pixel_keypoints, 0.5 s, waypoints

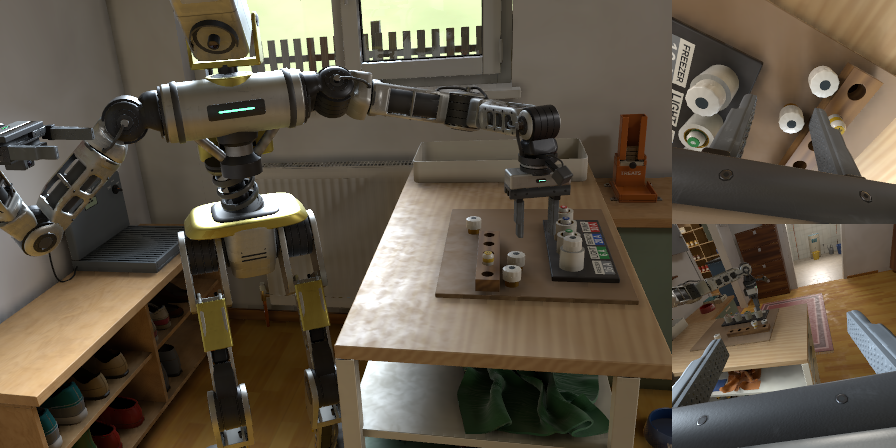R -440 -134 1040, 99 3 -11, -11 38 -92, 110. L 386 10 1218, 9 93 36, -100 8 3, 50. Base. Camera 599, -9 -93 -36

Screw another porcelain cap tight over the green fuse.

R167376500 L676439498670538473679517522 B500500500
